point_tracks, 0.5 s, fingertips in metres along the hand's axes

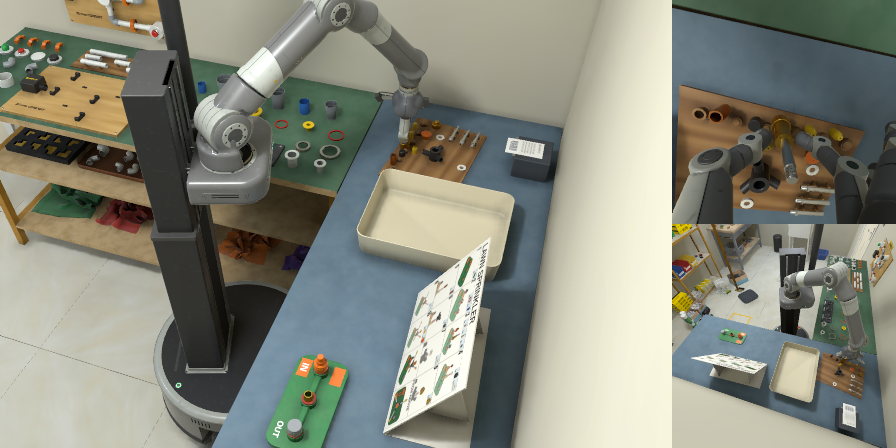R 227 -299 2187, 3 62 79, 22 -77 60, 31, tips 0 -28 176, 30 125 156, 0 26 178, -30 123 158. Base. Camera 1413, 0 -70 -71
0: (406.7, 103.0, 2.092)
1: (403.6, 136.5, 2.171)
2: (406.1, 125.6, 2.202)
3 thumb: (0.000, -0.028, 0.176)
4 index: (0.030, 0.125, 0.156)
5 middle: (0.000, 0.026, 0.178)
6 ring: (-0.030, 0.123, 0.158)
base: (0.000, 0.000, 0.000)

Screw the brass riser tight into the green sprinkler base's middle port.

0: (406.7, 103.0, 2.092)
1: (403.9, 134.7, 2.176)
2: (405.6, 127.4, 2.197)
3 thumb: (0.000, -0.021, 0.176)
5 middle: (0.000, 0.019, 0.178)
6 ring: (-0.030, 0.125, 0.157)
